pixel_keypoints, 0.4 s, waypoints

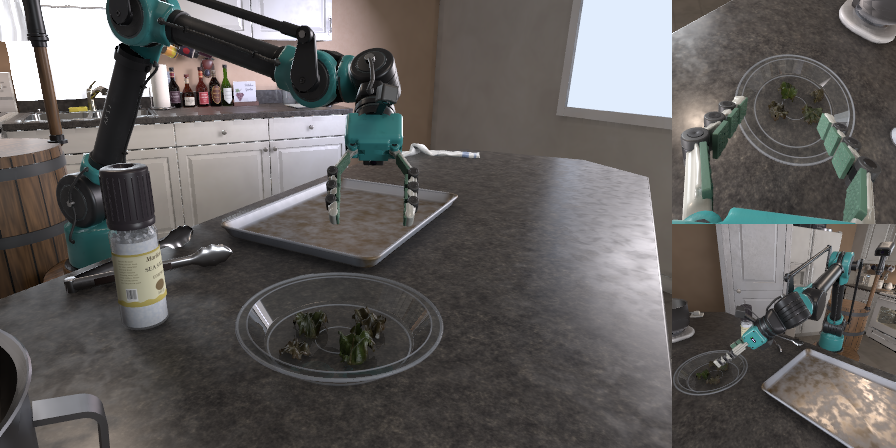R 47 -14 643, -7 86 -51, -100 -3 8, 86. Camera 338, 0 -95 -33

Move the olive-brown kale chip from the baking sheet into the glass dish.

done
